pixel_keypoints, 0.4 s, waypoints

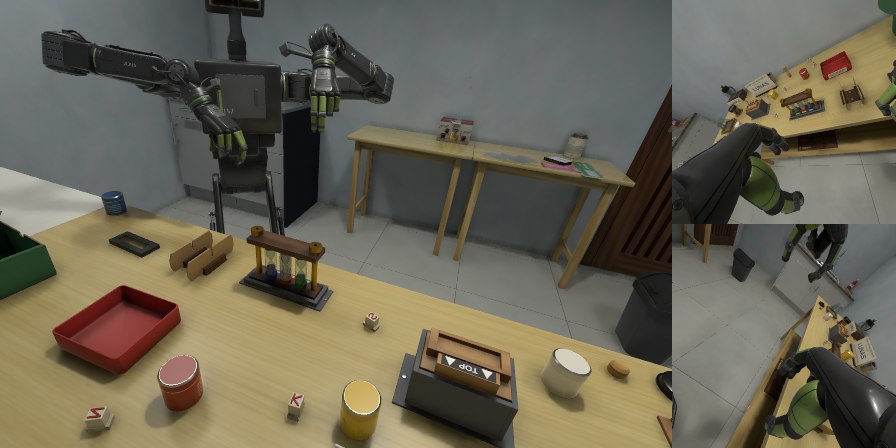R -296 -184 894, -7 88 48, 94 22 -27, 62, tips 15 8 124, 24 82 126, 6 86 125, -10 40 66, -21 39 60. L -50 -268 872, -6 87 48, -9 -48 87, 61, tips 15 -8 124, 24 -82 126, 6 -86 125, -10 -40 66, -21 -39 60. Base. Camera 466, 7 -88 -48

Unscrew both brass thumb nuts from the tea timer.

R388331501382396498401401504t500509500i500490500m500488500r500501500l501500500 L465298529467364517461372539t500491500i500510500m500512500r500500500l500500501
